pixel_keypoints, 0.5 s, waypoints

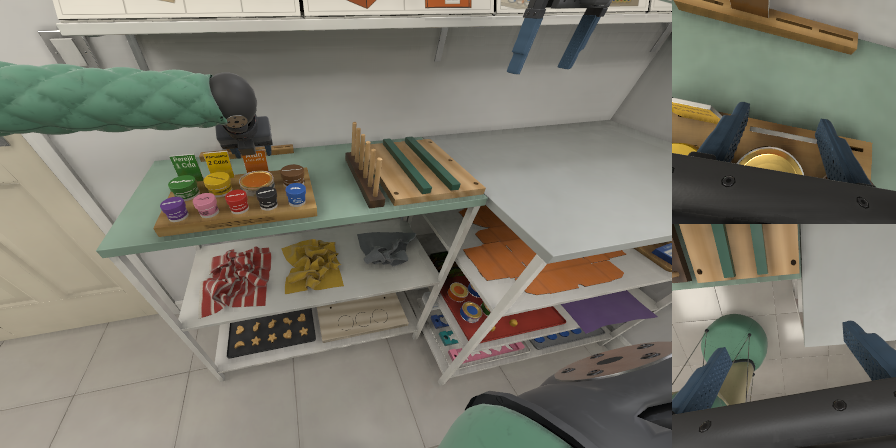R 357 -278 445, 0 75 67, 94 -22 25, 110. L -213 -186 662, -13 16 98, 98 -14 15, 66. Base. Camera 399, 0 -74 -67

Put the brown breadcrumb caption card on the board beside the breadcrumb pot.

R749126499 L397330467 B500500500
